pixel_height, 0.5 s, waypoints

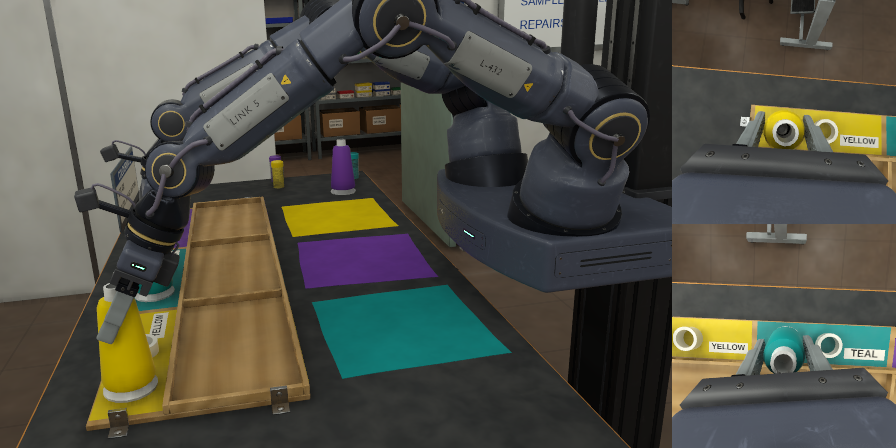R -358 361 1024, -33 94 -9, -30 -1 95, 53. L -308 360 721, -49 87 -9, -17 0 98, 53. Base. Camera 470, -1 32 95, 100 5 0

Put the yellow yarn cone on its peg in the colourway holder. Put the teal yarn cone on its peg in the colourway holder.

R143244105500500499521 L112323107500501500521
